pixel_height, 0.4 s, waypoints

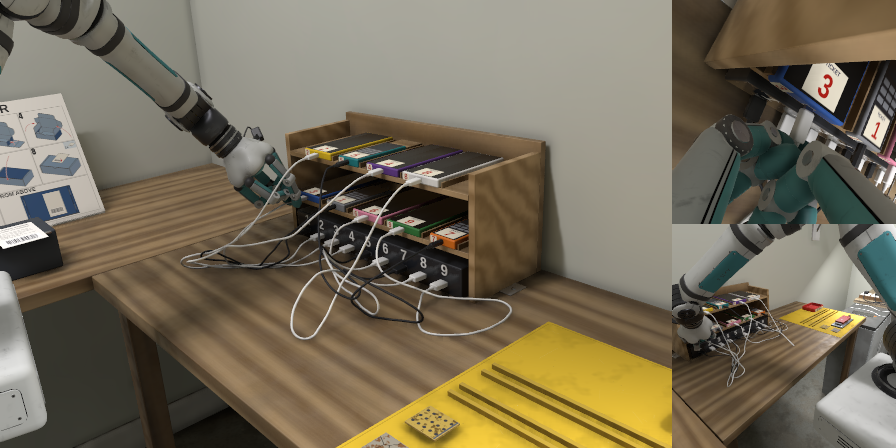R -112 377 1173, 64 77 9, 32 -15 -94, 3, tips 0 -2 139, -21 7 90, 4 13 147, 12 4 115, 8 -7 116. Base. Camera 459, -2 34 94, 100 7 0

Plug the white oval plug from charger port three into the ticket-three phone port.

R290201082500500500503t500496502i501500503m502502500r499495496l502505495 B500500500
